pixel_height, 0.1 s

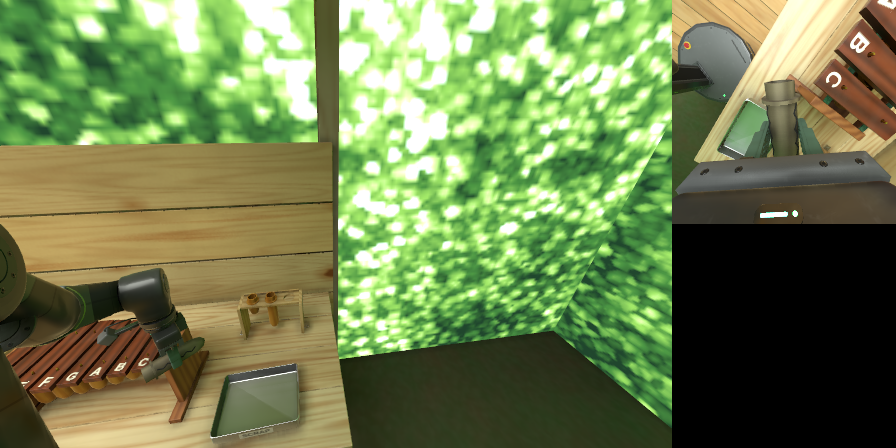R -423 556 388, -3 100 -1, -76 -2 65, 38. Base. Camera 808, 0 41 91, 100 0 0

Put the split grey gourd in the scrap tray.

R194362220499518500490 B500500500
